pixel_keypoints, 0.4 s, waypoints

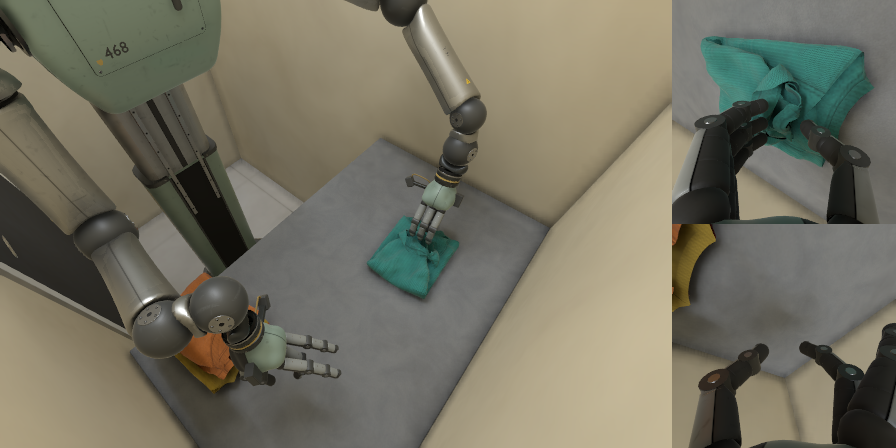R -98 280 591, 27 73 63, 96 -27 -10, 35, tips 0 -27 145, 23 103 129, 0 26 146, -23 102 129. L 240 18 865, -21 83 52, 53 -35 77, 37, tips 0 28 145, 23 -26 147, 0 -26 147, -23 -27 147. Base. Camera 785, -2 -57 -82

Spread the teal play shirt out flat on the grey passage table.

R419677500431730500461719499t500500500i500500500m500501500r500500500 L613429513599483515593495509t500499500i500499500m500500500r500500500 B500500500
